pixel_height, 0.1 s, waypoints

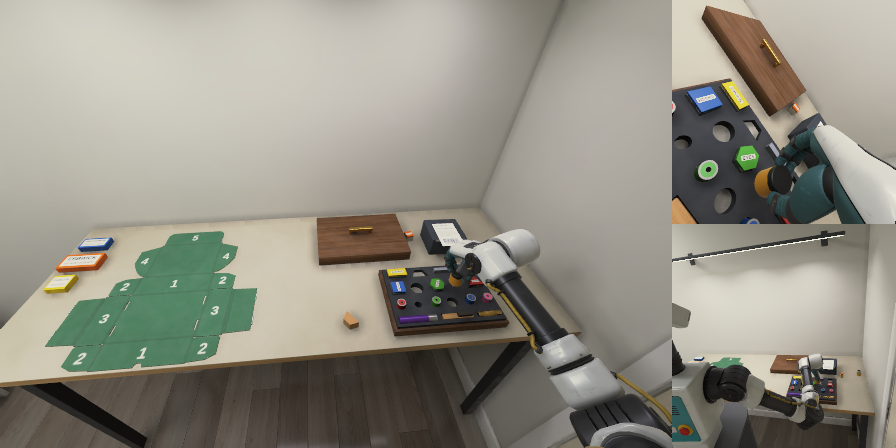R 341 594 507, 15 99 6, -37 0 93, 28, tips 15 25 124, 23 69 125, 6 68 126, -10 42 56, -22 42 50. Base. Camera 706, 0 63 77, 100 0 0

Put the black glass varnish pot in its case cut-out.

R430271108500480500486t502513497i499494499m500494498r500499501l500500500 B499501500
